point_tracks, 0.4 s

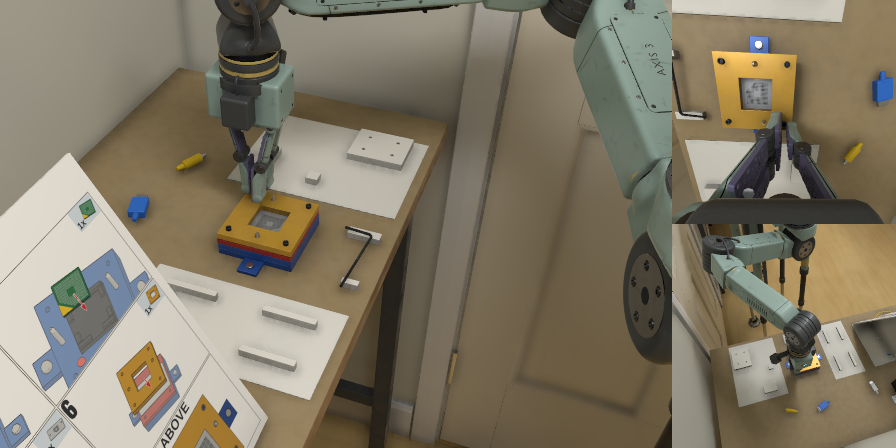R -96 -53 909, -3 77 64, -96 -21 21, 5. Base. Camera 594, 3 -76 -64
0: (249.8, 90.6, 0.832)
1: (264.2, 181.0, 0.907)
2: (244.7, 176.9, 0.912)
base: (0.000, 0.000, 0.000)

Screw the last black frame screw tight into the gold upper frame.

0: (252.5, 90.8, 0.830)
1: (262.1, 182.9, 0.902)
2: (251.8, 175.2, 0.913)
